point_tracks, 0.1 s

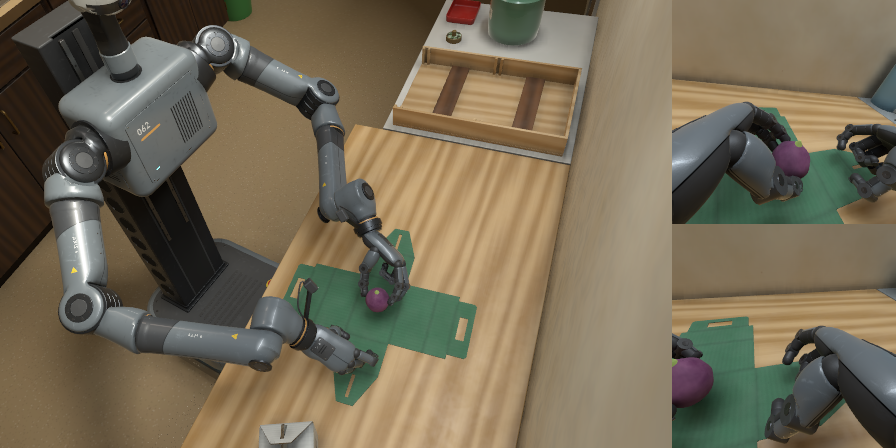R 47 259 1159, 45 17 87, 68 57 -46, 29, tips 17 16 108, 27 78 109, 6 44 75, -13 40 67. L 93 153 1202, -23 97 7, -93 -24 30, 45, tips 17 -17 124, 26 -79 125, 6 -77 124, -13 -42 57. Base. Camera 1859, -9 -62 -78
0: (330.9, 347.4, 1.054)
1: (349.1, 338.1, 1.171)
2: (365.2, 353.7, 1.148)
3: (0.017, 0.016, 0.108)
4: (0.027, 0.078, 0.109)
5: (0.006, 0.044, 0.075)
6: (-0.013, 0.040, 0.067)
10: (390.1, 239.9, 1.194)
11: (363.4, 289.1, 1.212)
12: (391.5, 297.2, 1.193)
13: (0.017, -0.017, 0.124)
14: (0.026, -0.079, 0.125)
15: (0.006, -0.077, 0.124)
16: (-0.013, -0.042, 0.057)
base: (0.000, 0.000, 0.000)

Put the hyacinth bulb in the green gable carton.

0: (330.9, 347.4, 1.054)
1: (349.1, 338.1, 1.171)
2: (365.3, 353.8, 1.148)
3: (0.017, 0.015, 0.108)
5: (0.006, 0.044, 0.076)
6: (-0.013, 0.041, 0.067)
10: (389.5, 240.3, 1.212)
11: (366.3, 289.7, 1.227)
12: (387.7, 295.8, 1.212)
13: (0.017, -0.026, 0.122)
14: (0.026, -0.074, 0.124)
15: (0.006, -0.073, 0.123)
